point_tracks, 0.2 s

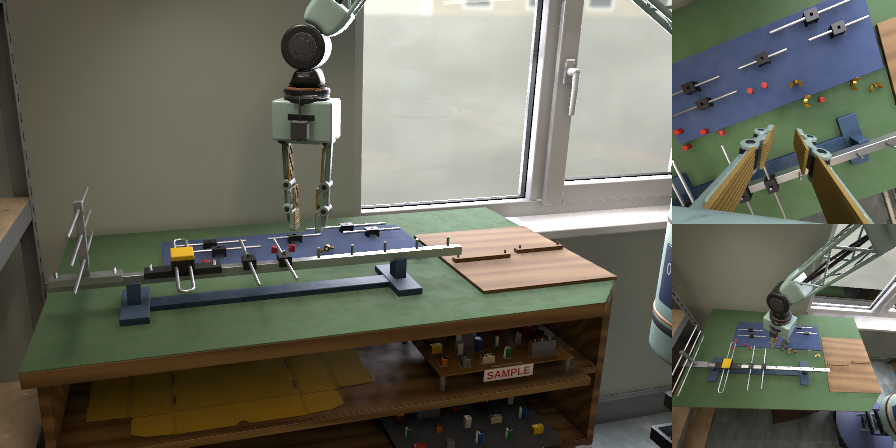R -59 -11 1324, -1 96 29, 97 7 -21, 40. Base. Camera 1293, 0 -96 -29
0: (306.1, 159.5, 1.289)
1: (292.1, 216.5, 1.330)
2: (320.5, 218.6, 1.317)
base: (0.000, 0.000, 0.000)

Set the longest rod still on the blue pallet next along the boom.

0: (316.6, 157.3, 1.347)
1: (304.4, 211.0, 1.395)
2: (329.2, 214.7, 1.369)
